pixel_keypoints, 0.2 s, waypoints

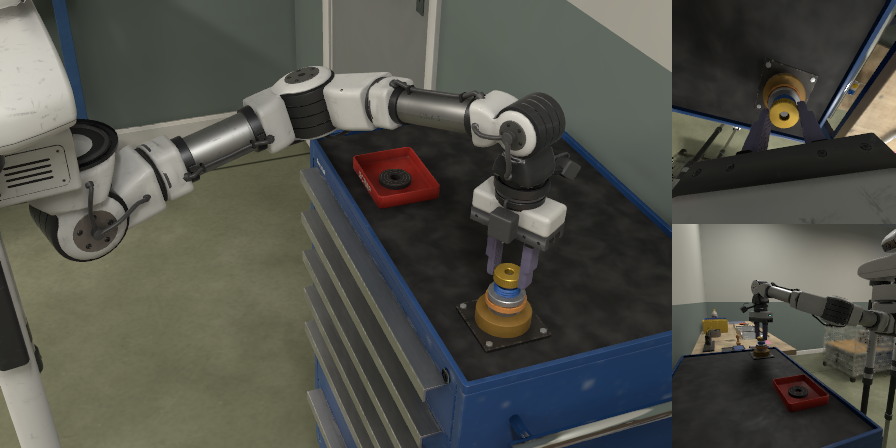R 233 63 1184, 1 81 58, 76 38 -53, 37. Base. Camera 831, 0 -81 -58

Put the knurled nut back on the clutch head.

R680460500667564493675577506 B500500500
